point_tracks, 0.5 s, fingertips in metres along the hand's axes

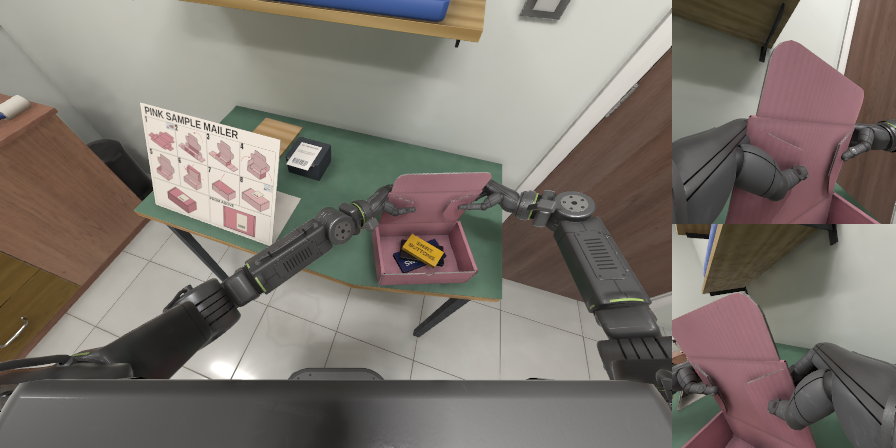R 301 -54 626, -86 33 39, -17 -90 40, 2, tips 13 27 104, 18 41 105, 4 41 103, -10 39 101, -23 40 92. L 178 -44 632, 89 27 37, -21 96 -19, 1, tips 26 -29 103, 18 -45 106, 4 -41 103, -10 -35 100, -24 -40 92. Base. Head 0 56. Camera 1439, 0 -55 -83
0: (515.7, 181.1, 0.579)
1: (461.2, 204.7, 0.622)
2: (457.9, 196.9, 0.631)
3 thumb: (0.013, 0.027, 0.104)
4 index: (0.018, 0.041, 0.105)
5 middle: (0.004, 0.041, 0.103)
6 ring: (-0.010, 0.039, 0.101)
7 little: (-0.023, 0.040, 0.092)
10: (366.4, 189.4, 0.588)
11: (407.4, 208.9, 0.630)
12: (408.8, 200.8, 0.634)
13 thumb: (0.026, -0.029, 0.103)
14 index: (0.018, -0.045, 0.106)
15 middle: (0.004, -0.041, 0.103)
16 ring: (-0.010, -0.035, 0.100)
17 little: (-0.024, -0.040, 0.092)
base: (0.000, 0.000, 0.000)
head: (0.001, 0.980)

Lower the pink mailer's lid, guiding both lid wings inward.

0: (520.0, 190.0, 0.569)
1: (461.2, 206.7, 0.623)
2: (459.6, 198.8, 0.629)
3 thumb: (0.015, 0.054, 0.091)
4 index: (0.016, 0.021, 0.094)
5 middle: (0.004, 0.034, 0.100)
6 ring: (-0.010, 0.038, 0.100)
10: (367.5, 182.8, 0.603)
11: (407.1, 205.2, 0.642)
12: (409.6, 197.7, 0.643)
13 thumb: (0.024, -0.057, 0.088)
14 index: (0.016, -0.026, 0.097)
15 middle: (0.004, -0.036, 0.100)
16 ring: (-0.009, -0.033, 0.099)
